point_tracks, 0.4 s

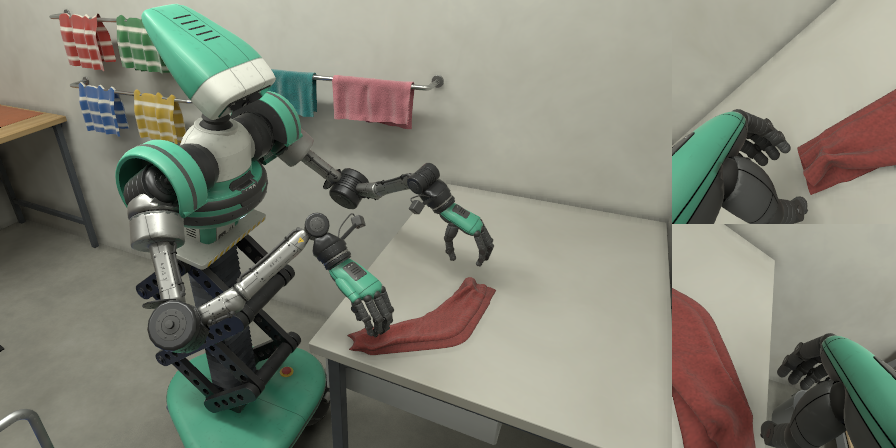R 73 197 1040, 14 90 40, 70 19 -68, 50, tips 14 14 124, 21 79 125, 4 79 125, -13 80 122, -27 82 109. L 317 83 1236, 13 88 45, -87 -12 48, 50, tips 15 -14 124, 21 -79 125, 4 -80 125, -12 -80 122, -28 -81 109. Base. Camera 976, -4 -87 -50
0: (363.5, 268.2, 0.991)
1: (358.1, 313.6, 1.064)
2: (383.7, 324.6, 1.016)
3: (0.014, 0.014, 0.124)
4: (0.021, 0.079, 0.125)
5: (0.004, 0.079, 0.125)
6: (-0.013, 0.080, 0.122)
7: (-0.027, 0.082, 0.109)
10: (464.5, 213.0, 1.182)
11: (451.2, 254.8, 1.253)
12: (479.8, 259.1, 1.219)
13: (0.015, -0.014, 0.124)
14: (0.021, -0.079, 0.125)
15: (0.004, -0.080, 0.125)
16: (-0.012, -0.080, 0.122)
17: (-0.028, -0.081, 0.109)
base: (0.000, 0.000, 0.000)

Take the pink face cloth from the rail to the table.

0: (350.4, 275.2, 0.949)
1: (347.5, 324.4, 1.016)
2: (377.5, 331.2, 0.975)
3: (0.015, 0.014, 0.124)
10: (460.6, 195.8, 1.218)
11: (450.5, 238.3, 1.287)
12: (478.5, 240.4, 1.252)
14: (0.021, -0.079, 0.126)
16: (-0.012, -0.079, 0.122)
17: (-0.028, -0.082, 0.109)
